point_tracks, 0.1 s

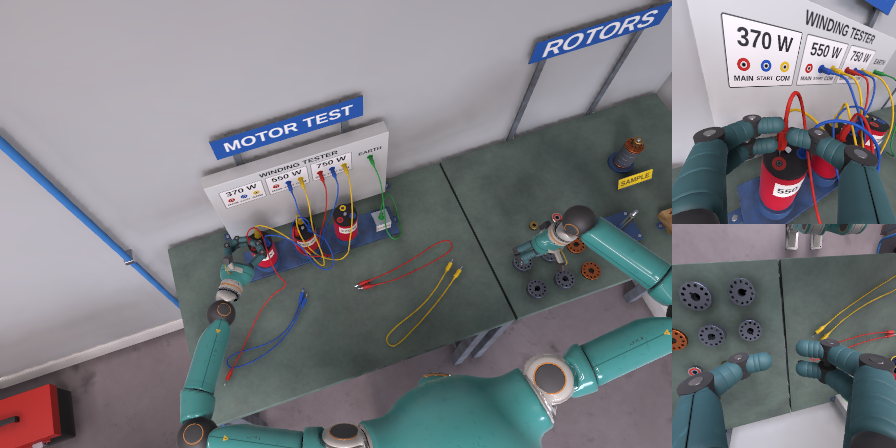R 517 86 1430, -16 40 90, -95 20 -26, 23, tips 0 -20 129, 12 19 131, -12 19 130. L -239 43 1480, 21 -79 58, 97 10 -22, 4, tips 0 11 130, 12 -8 131, -12 -13 130. Base. Camera 1548, -5 -43 -90
0: (551.4, 238.4, 1.322)
1: (534.5, 253.5, 1.436)
2: (521.0, 256.9, 1.425)
3: (0.000, -0.020, 0.129)
4: (0.012, 0.019, 0.131)
5: (-0.012, 0.019, 0.130)
10: (234.8, 275.0, 1.411)
11: (252.8, 238.9, 1.478)
12: (244.8, 238.0, 1.483)
13: (0.000, 0.011, 0.130)
14: (0.012, -0.008, 0.131)
15: (-0.012, -0.013, 0.130)
base: (0.000, 0.000, 0.000)

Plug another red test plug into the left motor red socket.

0: (551.4, 238.3, 1.322)
1: (534.4, 253.4, 1.436)
2: (520.9, 256.8, 1.425)
3: (0.000, -0.021, 0.129)
10: (235.0, 274.8, 1.413)
11: (252.3, 238.7, 1.480)
12: (245.5, 237.9, 1.484)
13: (0.000, -0.005, 0.119)
14: (0.012, 0.007, 0.122)
15: (-0.012, 0.000, 0.123)
